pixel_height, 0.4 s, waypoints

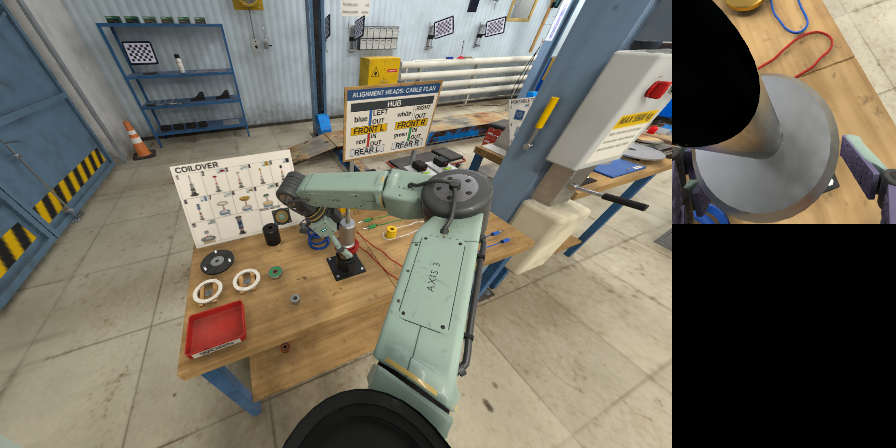R 35 503 495, 57 82 7, 1 7 -100, 91. Base. Head 17 41. Camera 623, 0 66 76, 100 0 0

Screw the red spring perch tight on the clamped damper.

R347240120500420500500 B500500500 E499500
